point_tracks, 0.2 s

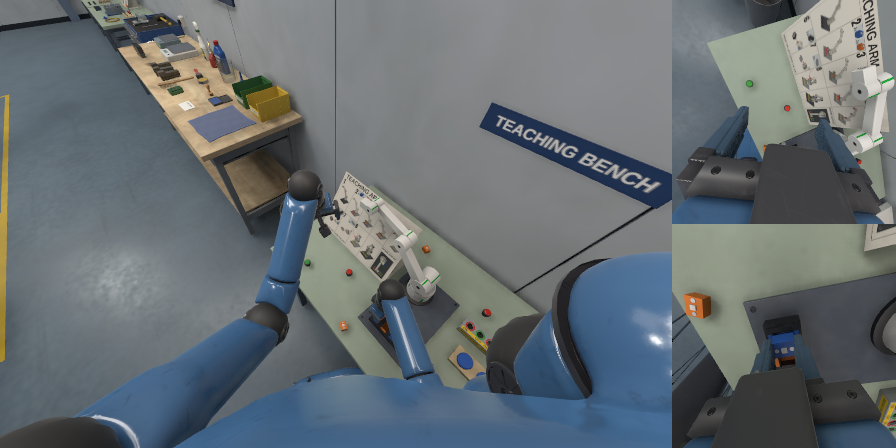R 163 335 873, 0 61 79, 77 -51 39, 29. L -46 -17 747, 11 30 95, 97 -23 -4, 94. Base. Camera 1748, 0 -60 -80
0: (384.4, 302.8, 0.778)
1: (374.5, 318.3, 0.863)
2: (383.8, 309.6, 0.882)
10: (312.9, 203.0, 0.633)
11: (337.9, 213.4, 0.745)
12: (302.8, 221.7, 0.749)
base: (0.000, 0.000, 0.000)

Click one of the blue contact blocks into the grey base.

0: (384.0, 304.0, 0.785)
1: (376.9, 316.6, 0.876)
2: (380.7, 313.0, 0.884)
10: (312.9, 203.1, 0.633)
11: (337.9, 213.5, 0.744)
12: (302.9, 221.8, 0.749)
